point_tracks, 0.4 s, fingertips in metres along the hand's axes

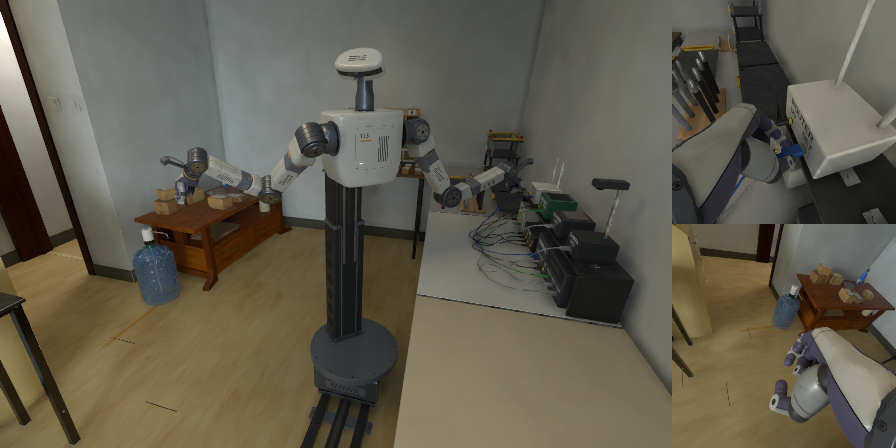R -619 -81 1323, -27 94 20, -54 -32 78, 11, tips 17 28 106, 17 66 108, 7 43 74, -10 40 66, -21 39 59. L 951 -146 1683, 59 79 15, -29 38 -88, 3, tips 15 -34 124, 16 -59 125, 6 -45 63, -10 -43 56, -22 -42 51. Base. Camera 719, -1 -92 -39
0: (182.9, 172.7, 1.299)
1: (178.1, 203.5, 1.310)
2: (176.6, 201.3, 1.335)
3 thumb: (0.017, 0.028, 0.106)
4 index: (0.017, 0.066, 0.108)
5 middle: (0.007, 0.043, 0.074)
6 ring: (-0.010, 0.040, 0.066)
7 little: (-0.021, 0.039, 0.059)
10: (513.0, 174.3, 1.665)
11: (525.9, 194.5, 1.673)
12: (524.9, 193.2, 1.693)
13 thumb: (0.015, -0.034, 0.124)
14 index: (0.016, -0.059, 0.125)
15 middle: (0.006, -0.045, 0.063)
16 ring: (-0.010, -0.043, 0.056)
17 little: (-0.022, -0.042, 0.051)
base: (0.000, 0.000, 0.000)

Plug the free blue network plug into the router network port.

0: (183.2, 172.5, 1.298)
1: (178.3, 203.3, 1.310)
2: (176.8, 201.1, 1.334)
4 index: (0.018, 0.066, 0.108)
6 ring: (-0.010, 0.041, 0.066)
10: (514.3, 175.0, 1.661)
11: (527.1, 195.0, 1.672)
12: (526.1, 193.8, 1.690)
13 thumb: (0.020, -0.066, 0.109)
14 index: (0.022, -0.027, 0.108)
16 ring: (-0.011, -0.043, 0.055)
17 little: (-0.021, -0.042, 0.051)
